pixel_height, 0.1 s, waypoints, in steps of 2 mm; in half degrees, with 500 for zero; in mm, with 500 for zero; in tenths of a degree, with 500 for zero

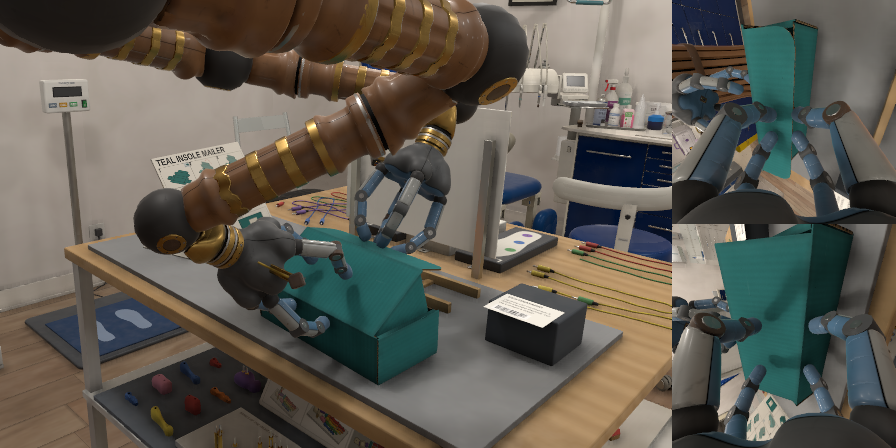R -23 372 884, 63 53 57, -75 60 28, 94, tips 0 -56 179, 58 2 179, 2 58 179, -56 0 179. L 88 327 991, -45 80 -40, -4 43 90, 37, tips 0 29 179, 28 0 179, 0 -28 178, -29 1 179. Base. Camera 1308, 1 29 96, 100 -3 0

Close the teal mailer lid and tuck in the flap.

R314286468508501492498t500500500i497497500m497497500r499500501 L377238493496500506499t500498499i500500500m501499500r501497500 B500500500
